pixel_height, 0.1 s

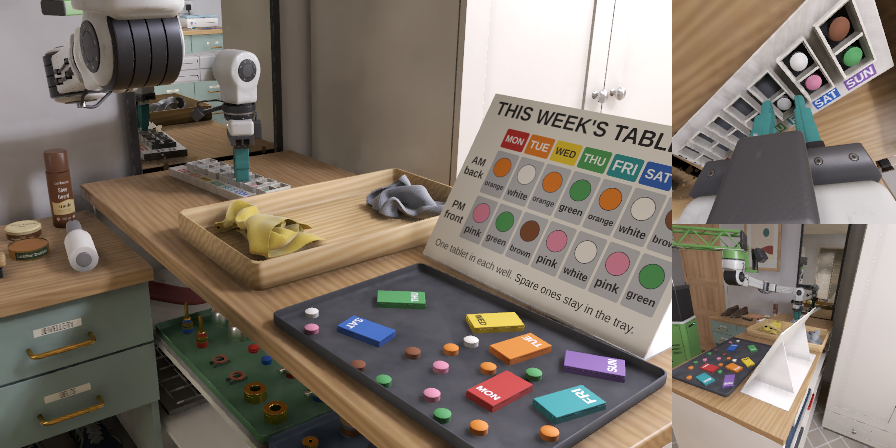R -205 415 1461, -1 100 0, 23 0 -97, 27. Base. Camera 464, 0 34 94, 100 0 0

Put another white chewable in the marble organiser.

R240172049500500500503 B500500500
